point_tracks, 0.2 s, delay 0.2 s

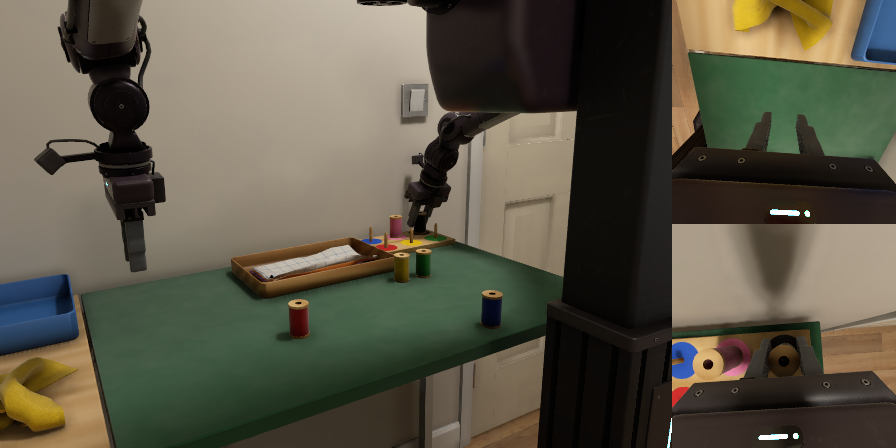R 222 -7 1426, -20 79 58, 87 -14 48, 33. L -277 45 723, -2 95 32, -49 -29 82, 32. Base. Camera 1164, -2 -97 -24
0: (429.8, 183.8, 1.357)
1: (408.8, 221.7, 1.414)
2: (424.1, 219.2, 1.439)
10: (124.9, 170.9, 0.684)
11: (131.0, 249.7, 0.744)
12: (137.6, 262.7, 0.701)
base: (0.000, 0.000, 0.000)

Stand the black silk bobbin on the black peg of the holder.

0: (429.5, 183.7, 1.356)
1: (404.8, 222.3, 1.408)
2: (427.4, 218.5, 1.445)
10: (125.0, 170.8, 0.683)
11: (131.1, 249.5, 0.744)
12: (137.6, 262.5, 0.701)
